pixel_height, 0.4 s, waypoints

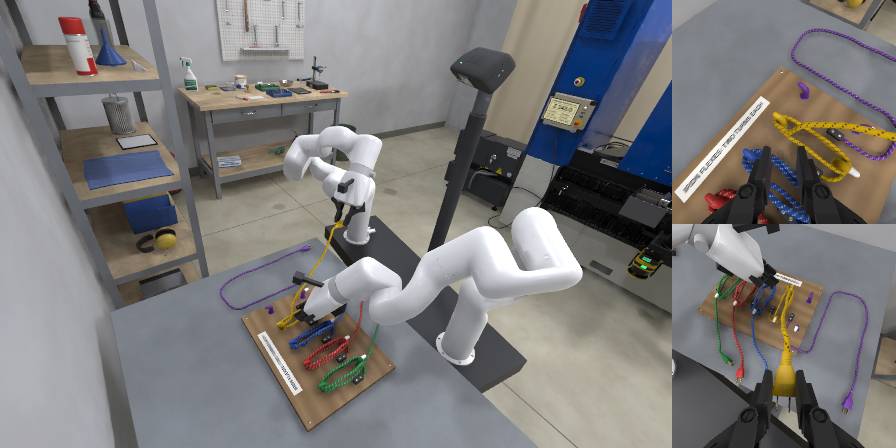R 69 585 896, -29 80 -52, -87 0 49, 23. L -32 736 624, -59 79 18, 29 0 96, 26. Camera 858, 4 56 82, 100 -8 0

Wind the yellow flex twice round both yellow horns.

R365232230509489496477 L304314158500487500500
